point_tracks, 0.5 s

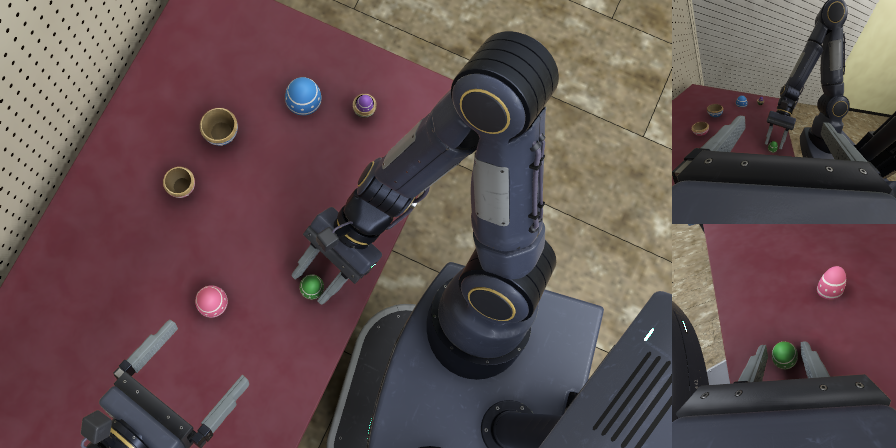R -37 95 1250, -50 66 56, -72 -68 16, 48. L -166 167 973, 61 -69 39, 79 52 -31, 110. Camera 2116, 0 -23 -97
0: (350.0, 233.2, 1.183)
1: (326.8, 297.2, 1.245)
2: (296.6, 268.0, 1.256)
10: (133.7, 434.0, 0.926)
11: (241.6, 387.9, 0.953)
12: (164.1, 327.7, 0.993)

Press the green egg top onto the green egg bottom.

0: (349.5, 233.1, 1.183)
1: (315.6, 286.7, 1.248)
2: (306.7, 278.1, 1.251)
10: (133.5, 433.9, 0.926)
11: (241.3, 387.9, 0.953)
12: (163.8, 327.6, 0.993)
